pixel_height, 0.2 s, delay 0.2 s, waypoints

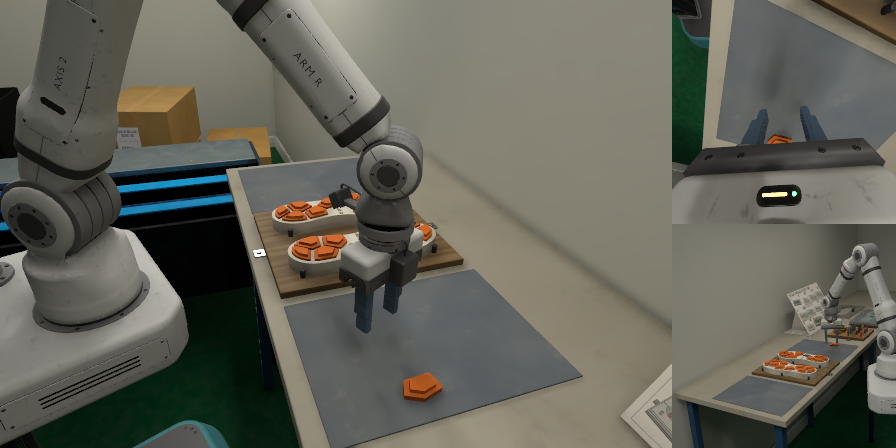R 65 406 462, 0 100 1, 72 0 69, 46. Base. Camera 456, 1 50 87, 100 -2 0

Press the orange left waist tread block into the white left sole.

R422369026499524499500 B499500500
